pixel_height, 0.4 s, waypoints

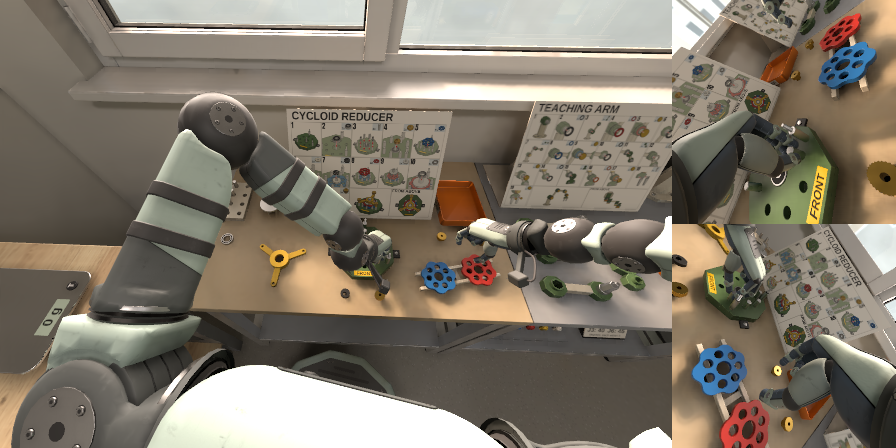R 304 516 271, 0 100 1, -54 -1 84, 26, tips 13 12 105, 12 66 105, 5 36 62, -9 34 56. L 109 592 289, 7 100 3, -64 7 -77, 4, tips 13 -29 104, 20 -46 107, 5 -45 105, -8 -36 47. Base. Head 12 56. Camera 637, 0 83 55, 100 0 0

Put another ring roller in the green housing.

R468249121500500500501t500499500i500500500m500500500r500500500 L377257045500500500502t500502500i501496501m500498500r500500500 B500500500
